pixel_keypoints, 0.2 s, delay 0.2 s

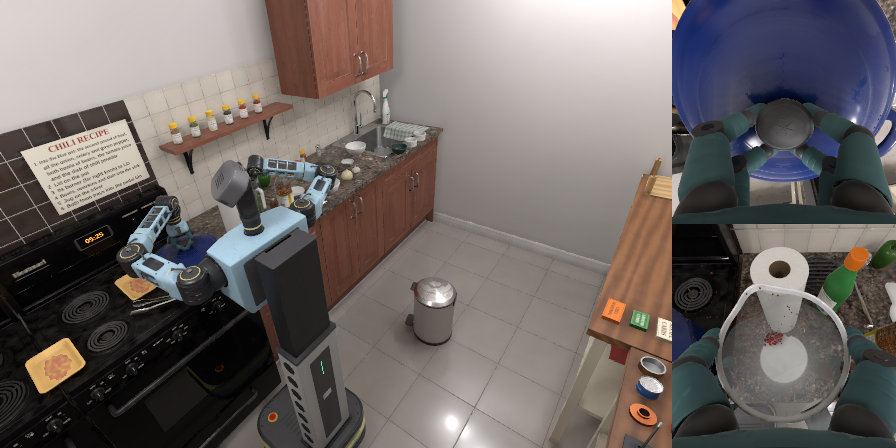R -438 -160 1736, -43 41 80, 65 -48 59, 112, tips 19 -67 128, 19 67 129, -19 60 133, -19 -62 132. L -658 96 1590, 7 80 60, 83 -38 41, 30, tips 19 23 129, 19 -23 129, -19 -5 126, -19 6 126. Base. Camera 1984, -10 -82 -56

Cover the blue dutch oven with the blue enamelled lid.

R412425496396453498416438493t499519505i502470505m502441496r502560498 L340502505354532502345537506t500499500i500502500m500501500r500499500
